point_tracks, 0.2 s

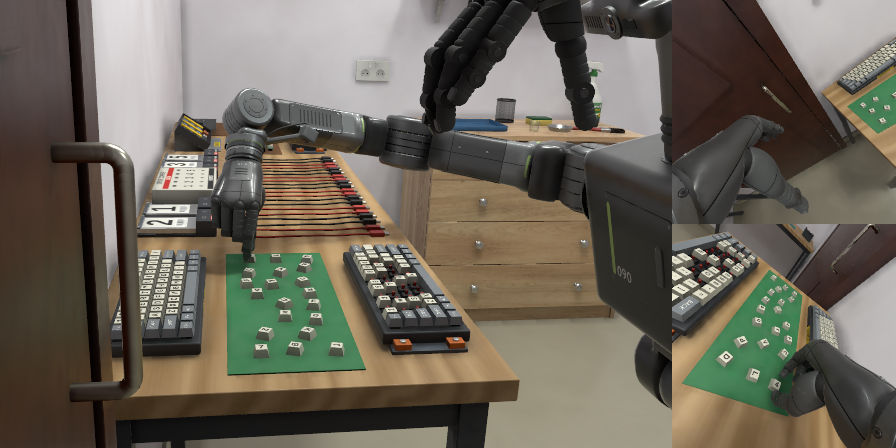R -138 38 1115, -4 96 29, -1 29 -96, 12, tips 15 28 125, 15 65 125, 6 44 75, -10 41 66, -22 39 60. L 130 -82 522, -4 96 29, 99 -1 17, 96, tips 15 12 123, 21 -106 124, 4 -106 125, -13 -107 122, -28 -104 102. Base. Camera 387, 4 -96 -29
0: (247.9, 172.6, 1.081)
1: (248.7, 243.6, 1.130)
2: (246.2, 250.0, 1.100)
3: (0.015, 0.028, 0.125)
4: (0.015, 0.065, 0.125)
5: (0.006, 0.044, 0.075)
6: (-0.010, 0.041, 0.066)
7: (-0.022, 0.039, 0.060)
10: (529.8, -61.3, 0.487)
11: (583.6, 113.7, 0.532)
12: (435.5, 111.5, 0.512)
13: (0.015, 0.012, 0.123)
14: (0.021, -0.106, 0.124)
15: (0.004, -0.106, 0.125)
16: (-0.013, -0.107, 0.122)
17: (-0.028, -0.104, 0.102)
base: (0.000, 0.000, 0.000)

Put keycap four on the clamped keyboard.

0: (248.2, 175.0, 1.082)
1: (249.0, 245.9, 1.132)
2: (246.5, 252.3, 1.101)
4: (0.014, 0.066, 0.126)
5: (0.006, 0.044, 0.074)
7: (-0.021, 0.039, 0.059)
